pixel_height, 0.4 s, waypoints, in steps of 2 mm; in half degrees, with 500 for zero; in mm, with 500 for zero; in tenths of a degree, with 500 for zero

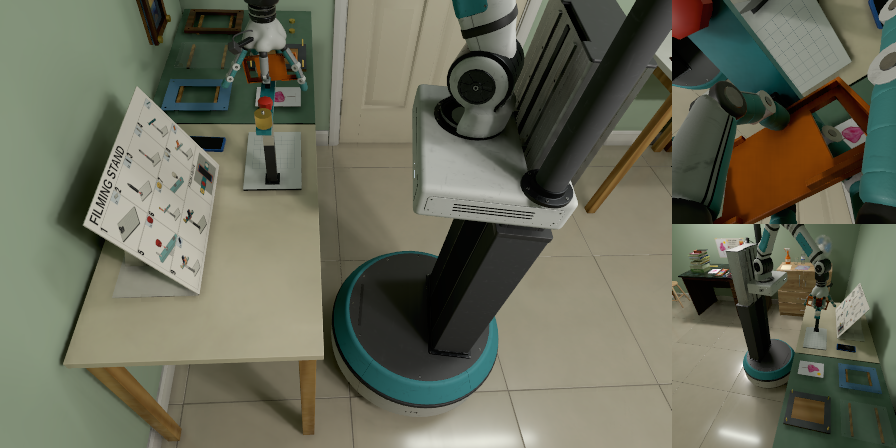R -140 621 944, 0 100 -5, -3 5 100, 5, tips 0 -7 136, 99 -32 141, 9 9 139, -7 8 138, -89 -29 145. Base. Camera 1647, 4 78 62, 100 -5 0

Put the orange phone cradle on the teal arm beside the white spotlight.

R266078513500499500495t500517493i501499499m491486495r510486494l500500500 B500500500
